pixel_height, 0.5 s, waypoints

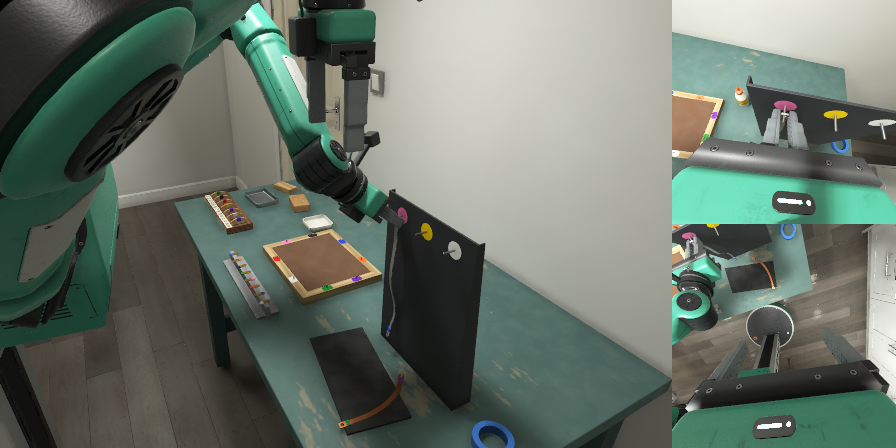R -3 141 518, 0 100 0, 35 0 -94, 110. L 112 397 788, 66 66 36, 48 -1 -88, 12. Camera 730, 0 46 89, 100 0 0

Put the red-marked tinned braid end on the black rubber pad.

R333124589500500500500 L372220334500503501488
